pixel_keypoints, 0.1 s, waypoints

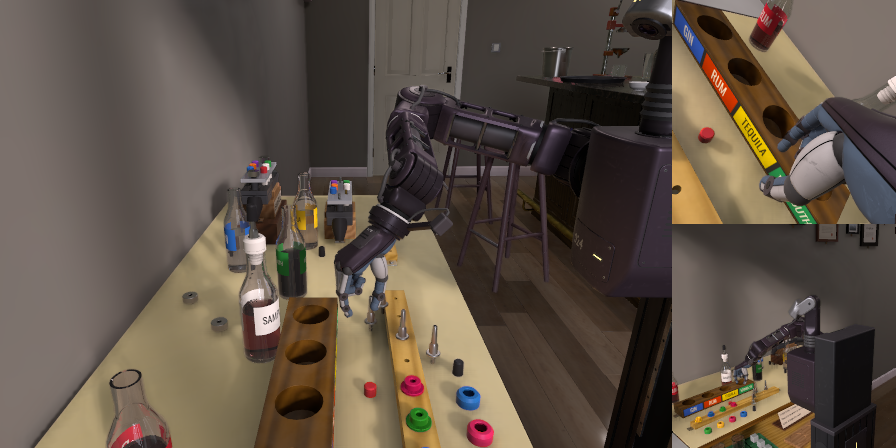R 37 121 682, 3 96 28, -92 14 -38, 17, tips 13 18 104, 13 60 106, 5 36 62, -9 34 55, -18 33 50. Base. Camera 1245, -1 -94 -35

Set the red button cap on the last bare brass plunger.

R529549426541663439518673435t500500500i500499499m500500499r500500500l501500499 B500500500
